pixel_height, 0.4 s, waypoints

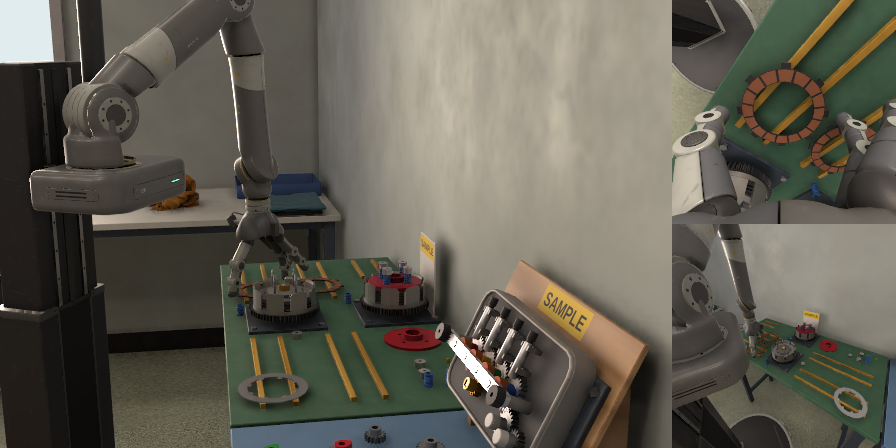R -188 558 1875, 1 100 1, 66 -1 75, 149, tips 0 -88 176, 30 124 157, 0 85 178, -30 125 157. Base. Camera 594, 0 22 98, 100 1 0

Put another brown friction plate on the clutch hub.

R260285021500500499499t500500500i500500500m500500500r500500500
